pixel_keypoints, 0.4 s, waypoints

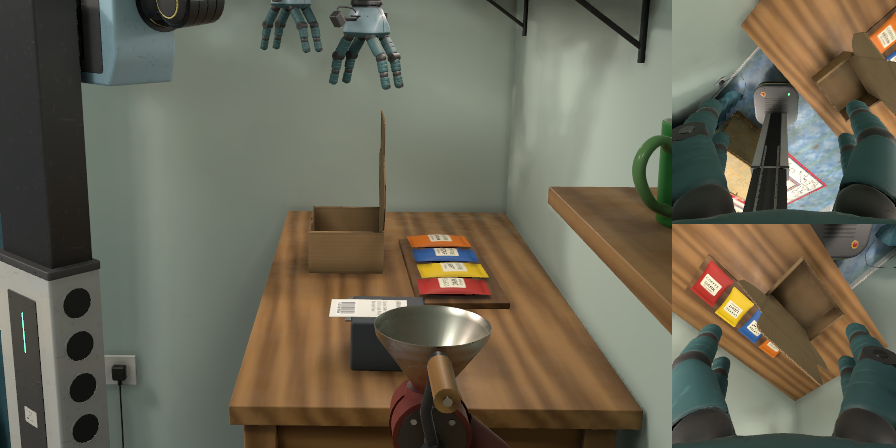R 56 -274 1694, -1 97 25, -73 -17 66, 112, tips 19 -66 131, 19 66 131, -19 66 131, -19 -66 131. L -99 -392 1957, -1 97 25, 73 17 -66, 112, tips 19 66 131, 19 -66 131, -19 -66 131, -19 66 131. Base. Camera 524, 0 -97 -25

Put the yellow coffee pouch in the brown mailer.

R524225487544327489503319485t500513500i500488500m500488500r500512500 L454150502475234502434230502
